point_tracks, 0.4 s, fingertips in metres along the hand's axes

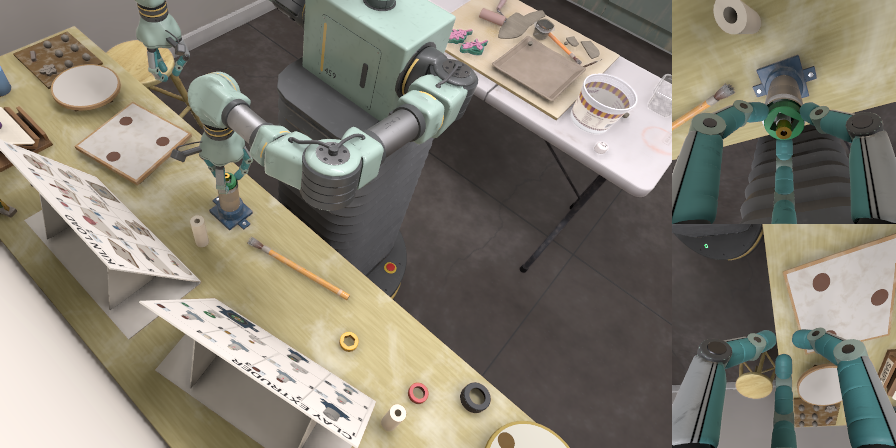R -406 -368 1158, -10 55 83, -97 13 -21, 20, tips 0 -18 146, 16 9 147, -16 9 147. L -244 -102 1070, -10 55 83, -85 -48 22, 35, tips 0 26 146, 22 -13 146, -22 -12 146. Base. Camera 989, 10 -55 -83
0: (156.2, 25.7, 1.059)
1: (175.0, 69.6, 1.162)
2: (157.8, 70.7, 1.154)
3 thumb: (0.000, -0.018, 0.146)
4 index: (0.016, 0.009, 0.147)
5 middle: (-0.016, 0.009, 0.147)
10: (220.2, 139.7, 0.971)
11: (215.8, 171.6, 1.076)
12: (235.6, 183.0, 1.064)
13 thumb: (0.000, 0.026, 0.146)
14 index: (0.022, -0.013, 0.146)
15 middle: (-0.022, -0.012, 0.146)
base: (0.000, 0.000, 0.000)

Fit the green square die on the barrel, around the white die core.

0: (156.2, 25.6, 1.059)
1: (175.1, 69.6, 1.162)
2: (157.8, 70.6, 1.154)
4 index: (0.016, 0.008, 0.147)
5 middle: (-0.015, 0.009, 0.147)
10: (220.2, 140.0, 0.971)
11: (215.4, 171.6, 1.077)
12: (235.8, 183.4, 1.064)
13 thumb: (0.000, 0.028, 0.146)
14 index: (0.024, -0.013, 0.147)
15 middle: (-0.024, -0.013, 0.147)
